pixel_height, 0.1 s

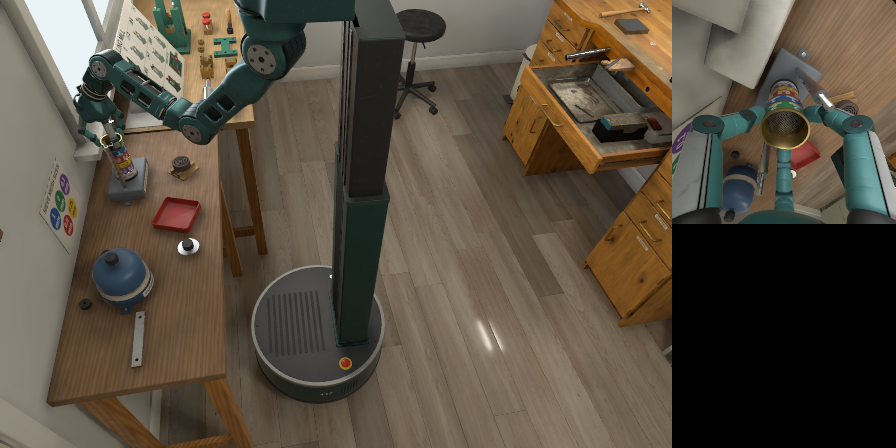R -619 874 1019, 1 100 0, 99 -1 17, 52, tips 0 -34 152, 30 18 152, -29 17 152. Base. Camera 1048, 2 77 64, 100 -2 0

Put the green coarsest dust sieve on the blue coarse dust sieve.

R111140173500500500486t500501500i499500500m501500500 B500500500
